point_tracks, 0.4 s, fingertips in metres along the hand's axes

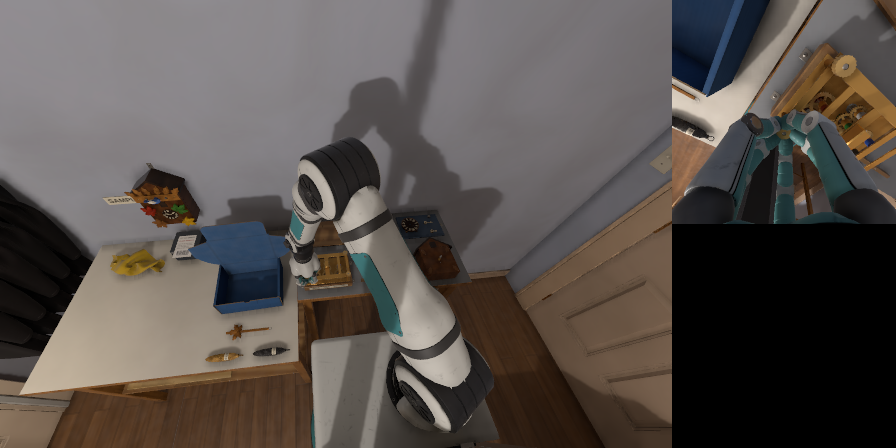R -108 199 947, 0 62 78, 98 16 -12, 11, tips 0 -14 147, 10 -9 145, 10 9 146, -6 12 147, -14 0 146. Base. Camera 1829, 0 -62 -78
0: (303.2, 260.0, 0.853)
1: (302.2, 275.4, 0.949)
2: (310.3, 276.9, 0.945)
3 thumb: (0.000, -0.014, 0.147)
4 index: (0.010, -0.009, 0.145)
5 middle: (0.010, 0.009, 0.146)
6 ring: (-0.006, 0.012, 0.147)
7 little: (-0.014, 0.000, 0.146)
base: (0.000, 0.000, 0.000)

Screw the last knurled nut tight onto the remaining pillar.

0: (303.4, 259.7, 0.854)
1: (304.4, 274.6, 0.951)
2: (308.6, 277.3, 0.944)
3 thumb: (0.001, 0.001, 0.139)
4 index: (0.003, 0.008, 0.138)
5 middle: (-0.007, 0.004, 0.137)
6 ring: (-0.006, -0.007, 0.137)
7 little: (0.005, -0.010, 0.137)
